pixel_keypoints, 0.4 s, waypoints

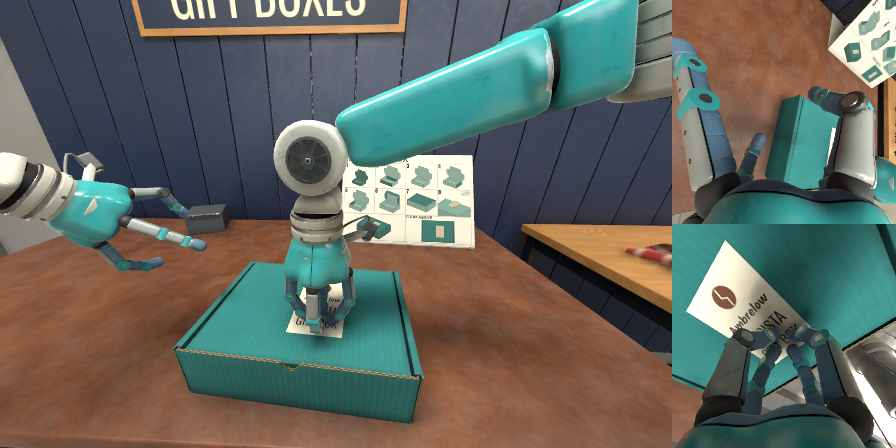R -22 128 312, 0 92 38, -12 38 -92, 15, tips 0 -15 124, 14 0 124, 0 13 124, -13 0 123. L -271 20 363, 34 37 86, 29 -91 28, 70, tips 0 42 123, 95 0 110, 0 -41 123, -94 0 110. Base. Head 0 22. Camera 332, 0 -93 -37

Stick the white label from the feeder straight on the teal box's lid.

R482526506488616540480667467t500487499i519500499m500518499r481500500 L232468498347479501318560497t500500500i502500498m500500500r497500498 B499500499
